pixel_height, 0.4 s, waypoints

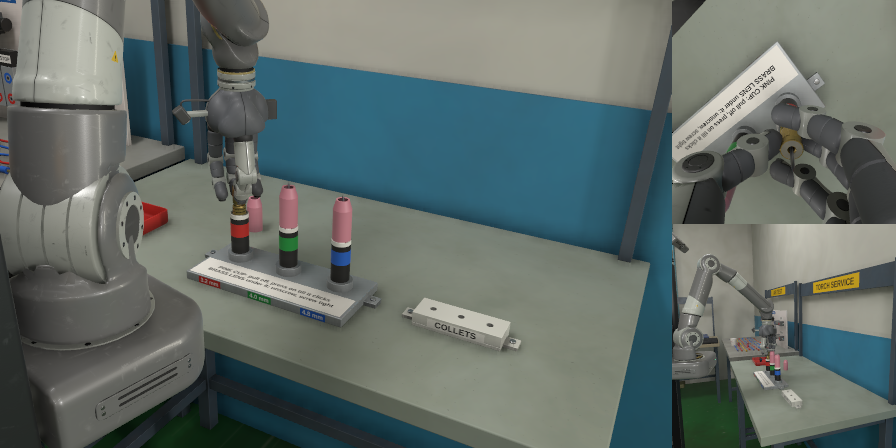R -151 422 1061, 0 100 0, -35 0 94, 15, tips 0 -13 173, 30 -3 170, 0 25 179, -30 -3 170. Camera 570, 1 41 91, 100 -3 0

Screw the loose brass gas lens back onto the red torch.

R236188148500593500485t500520490i500501501m500470489r500502502
